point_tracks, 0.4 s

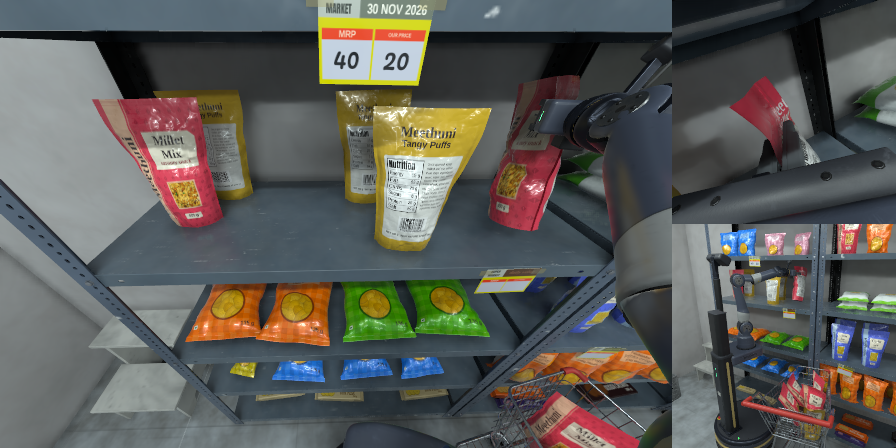R 412 -209 423, 34 -48 81, 94 20 -27, 2. Base. Head 13 38. Camera 1616, 0 -79 -61
0: (590.3, 119.1, 0.326)
1: (546.4, 111.7, 0.426)
2: (560.4, 112.5, 0.420)
base: (0.000, 0.000, 0.000)
head: (0.235, 0.657)

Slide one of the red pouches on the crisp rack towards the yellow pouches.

0: (591.9, 118.2, 0.337)
1: (525.2, 110.6, 0.439)
2: (535.4, 110.5, 0.440)
head: (0.232, 0.657)
